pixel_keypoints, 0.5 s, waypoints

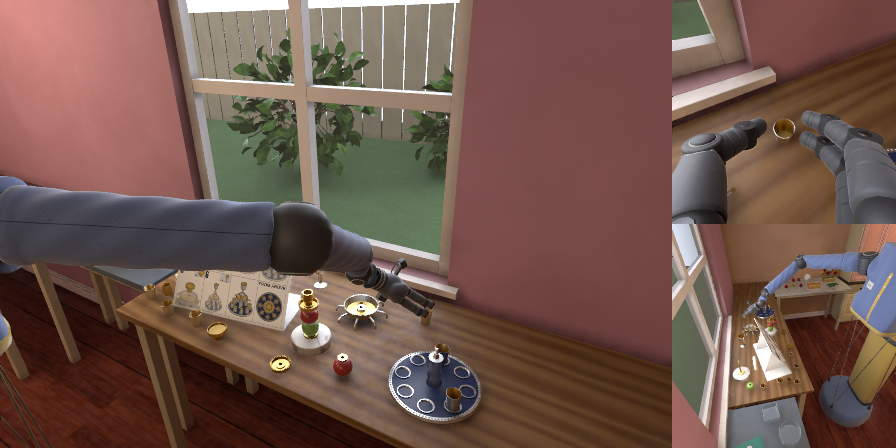R 251 231 1335, 72 41 56, 42 38 -82, 44, tips 0 -34 177, 15 32 178, -15 33 178. Base. Camera 898, -4 -90 -44

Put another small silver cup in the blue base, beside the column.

R561615523580624524593643519t500498500i500502500m500502500 B500500500
